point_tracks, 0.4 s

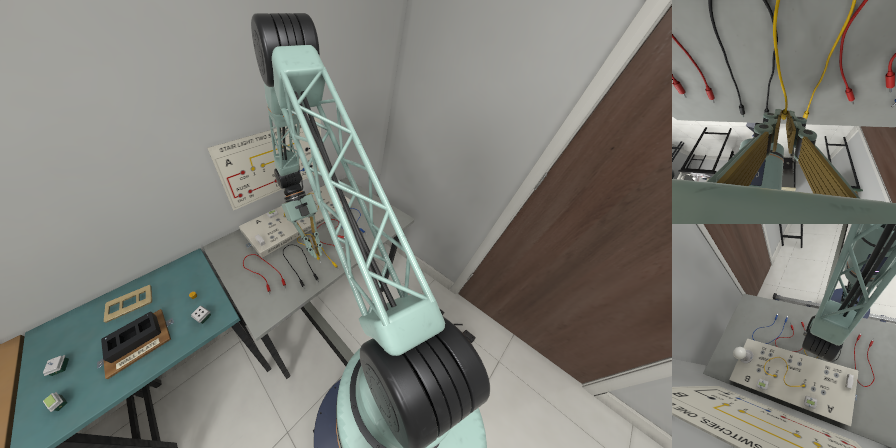R -87 120 971, 32 93 19, 85 -37 37, 11. Base. Camera 1631, 0 -72 -69
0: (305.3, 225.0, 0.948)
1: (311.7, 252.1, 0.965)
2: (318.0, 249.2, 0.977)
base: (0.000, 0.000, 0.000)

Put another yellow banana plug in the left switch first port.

0: (302.8, 207.8, 0.930)
1: (305.6, 231.6, 0.995)
2: (309.8, 230.0, 1.002)
